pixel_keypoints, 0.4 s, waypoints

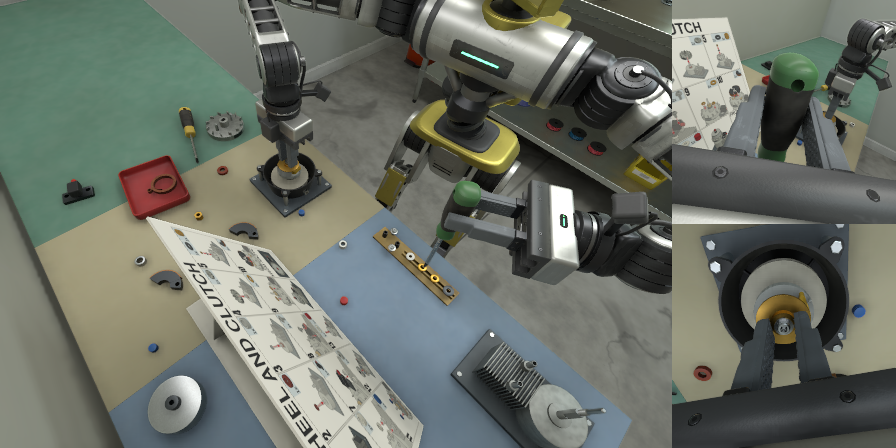R -103 -142 698, -5 56 83, 72 60 -36, 18. L 150 -18 397, -94 -27 19, 33 -78 54, 31. Base. Camera 594, 5 -55 -83

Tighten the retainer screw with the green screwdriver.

R447330500449396496454404505 L726517500622467479620486521 B500500500
